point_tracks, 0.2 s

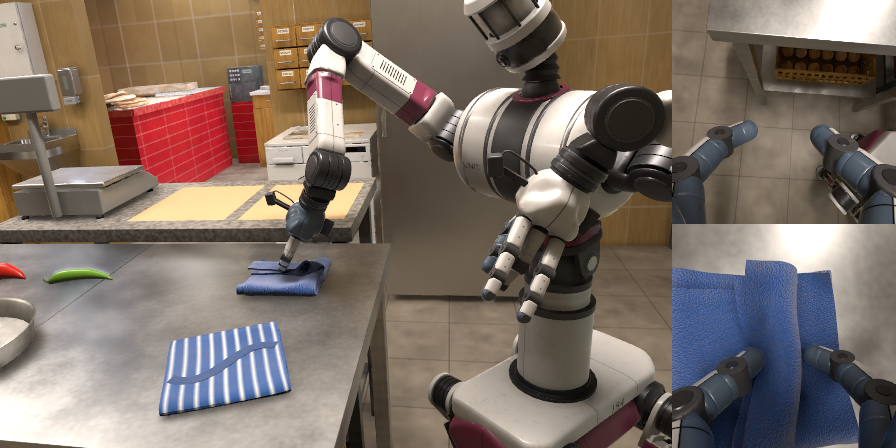R -106 76 1166, -39 77 50, 21 -46 86, 30, tips 0 -24 145, 23 102 129, 0 23 146, -23 102 130. L 202 62 687, -50 78 39, 20 -33 92, 39, tips 0 29 145, 23 -103 129, 0 -28 147, -23 -102 129. Camera 446, -8 -94 -32
0: (306.1, 214.7, 1.106)
1: (282.7, 263.9, 1.145)
2: (289.2, 252.0, 1.188)
3: (0.000, -0.024, 0.145)
4: (0.023, 0.102, 0.129)
5: (0.000, 0.023, 0.146)
6: (-0.023, 0.102, 0.130)
10: (554.5, 196.6, 0.641)
11: (491.4, 262.1, 0.714)
12: (494.8, 281.5, 0.660)
13: (0.000, 0.029, 0.145)
14: (0.023, -0.103, 0.129)
15: (0.000, -0.028, 0.147)
16: (-0.023, -0.102, 0.129)

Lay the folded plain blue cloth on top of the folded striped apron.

0: (307.6, 213.6, 1.110)
1: (285.1, 261.9, 1.153)
2: (291.3, 249.8, 1.195)
4: (0.023, 0.103, 0.129)
6: (-0.023, 0.102, 0.129)
10: (554.6, 196.5, 0.641)
11: (491.4, 262.0, 0.714)
12: (494.9, 281.3, 0.660)
14: (0.023, -0.102, 0.129)
